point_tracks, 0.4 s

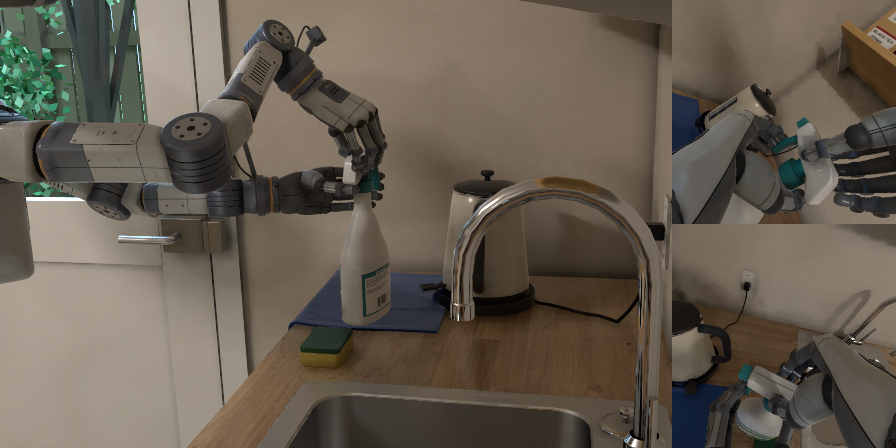R 41 -100 1318, 22 83 51, 86 8 -50, 18, tips 15 27 124, 21 61 125, 4 61 125, -13 61 121, -28 58 109. L 44 -62 1344, 85 9 -51, -52 22 -83, 64, tips 15 -8 124, 21 -87 125, 4 -86 125, -12 -86 122, -27 -87 109. Camera 1443, -5 -97 -24
0: (345.0, 86.9, 1.257)
1: (351.0, 157.4, 1.328)
2: (372.8, 158.4, 1.309)
3: (0.015, 0.027, 0.124)
4: (0.021, 0.061, 0.125)
5: (0.004, 0.061, 0.125)
6: (-0.013, 0.061, 0.121)
7: (-0.028, 0.058, 0.109)
10: (299.5, 178.6, 1.405)
11: (349.6, 188.4, 1.309)
12: (375.8, 178.5, 1.379)
13: (0.015, -0.008, 0.124)
14: (0.021, -0.087, 0.125)
15: (0.004, -0.086, 0.125)
16: (-0.012, -0.086, 0.122)
17: (-0.027, -0.087, 0.109)

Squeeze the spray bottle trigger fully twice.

0: (344.3, 84.9, 1.256)
1: (354.5, 155.7, 1.323)
2: (367.9, 156.3, 1.311)
3: (0.016, 0.052, 0.115)
4: (0.020, 0.046, 0.120)
5: (0.004, 0.054, 0.122)
6: (-0.013, 0.059, 0.120)
10: (296.7, 178.9, 1.400)
11: (347.6, 188.6, 1.306)
12: (372.6, 179.1, 1.371)
13: (0.015, -0.010, 0.125)
14: (0.020, -0.087, 0.125)
15: (0.004, -0.085, 0.126)
16: (-0.012, -0.080, 0.122)
17: (-0.027, -0.081, 0.109)
